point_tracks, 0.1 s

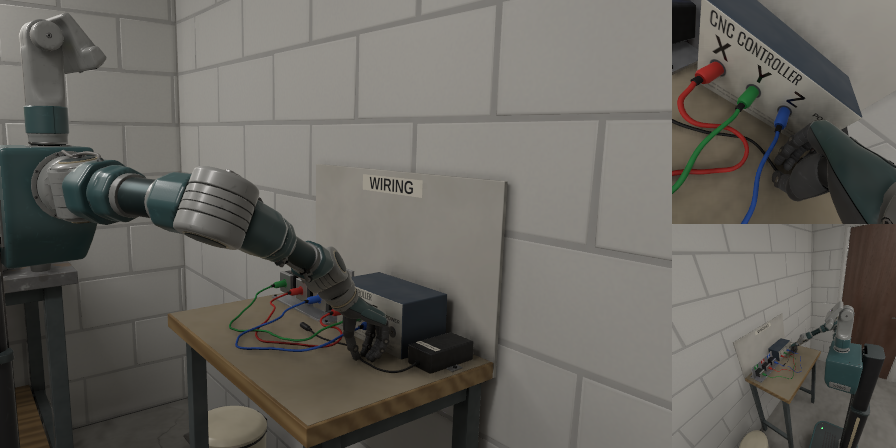R 52 264 1126, -3 98 21, 86 -8 51, 7, tips 15 35 124, 21 57 125, 4 58 125, -12 54 122, -28 56 109. Base. Camera 459, 1 -99 -16
0: (362.9, 295.9, 1.101)
1: (354.9, 352.8, 1.119)
2: (366.0, 350.1, 1.133)
3: (0.015, 0.035, 0.124)
4: (0.021, 0.057, 0.125)
5: (0.004, 0.058, 0.125)
6: (-0.012, 0.054, 0.122)
7: (-0.028, 0.056, 0.109)
base: (0.000, 0.000, 0.000)

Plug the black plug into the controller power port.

0: (368.0, 300.4, 1.080)
1: (361.1, 357.6, 1.101)
2: (369.9, 356.0, 1.109)
3: (0.015, 0.039, 0.124)
4: (0.021, 0.052, 0.125)
5: (0.004, 0.053, 0.125)
6: (-0.012, 0.051, 0.122)
7: (-0.028, 0.054, 0.109)
